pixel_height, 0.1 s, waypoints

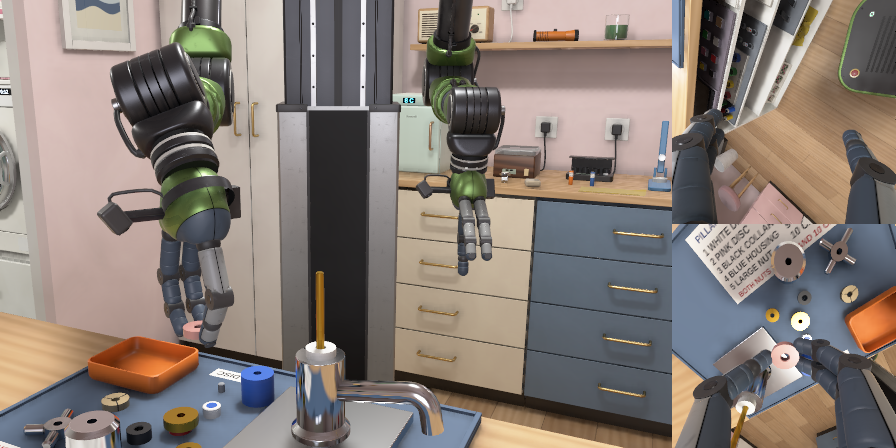R -134 240 606, 0 100 0, -57 0 82, 21, tips 0 -20 145, 12 19 146, -12 18 146. L 213 290 1008, -2 90 -44, 3 44 90, 126, tips 0 75 145, 12 -74 147, -12 -74 147. Base. Camera 375, 0 22 97, 100 0 0

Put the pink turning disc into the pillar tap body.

R251271188500499500485t500508498i500494498m500494498 L469258084 B500500500
